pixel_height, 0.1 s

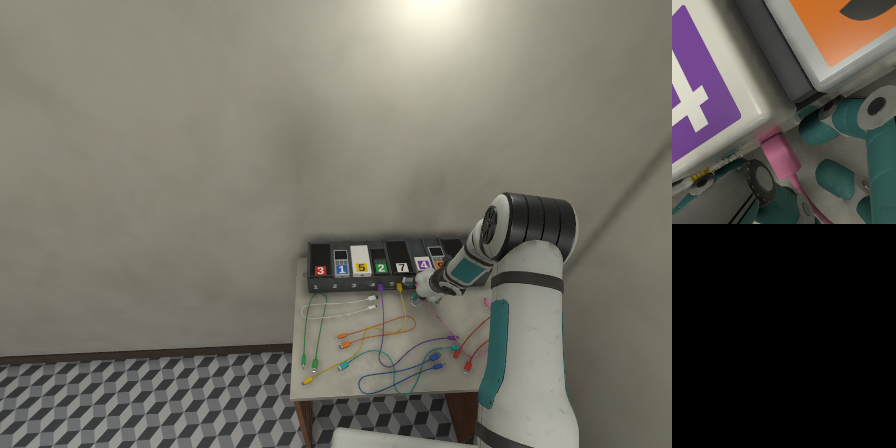R 284 886 620, -14 86 49, 2 50 -86, 43, tips 0 28 99, 27 -9 139, 17 23 138, -18 25 138, -27 -9 140. Base. Camera 922, 0 69 73, 100 0 0

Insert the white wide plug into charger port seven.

R418286038500500500525t500500500i520493506m512517506r488517505l479494506 B500500500
